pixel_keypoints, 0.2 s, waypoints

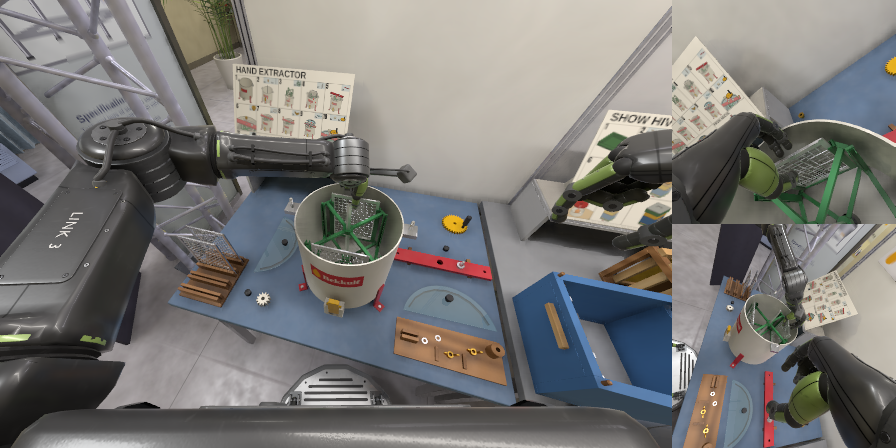R 304 2 264, 0 64 77, -76 -49 41, 30, tips 15 16 124, 15 78 125, 6 44 74, -10 40 66, -21 39 59. L 54 -67 588, -1 60 80, -18 79 -59, 27, tips 15 -25 124, 24 -69 125, 6 -65 124, -10 -39 65, -21 -39 58. Base. Camera 1396, 0 -64 -77

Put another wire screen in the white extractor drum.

R875353505783519499727485506t500499500i500501500m500500500l500500500 L523401502517469497520447505t500500500i500499500m500485503r500499501l500500501 B500500500
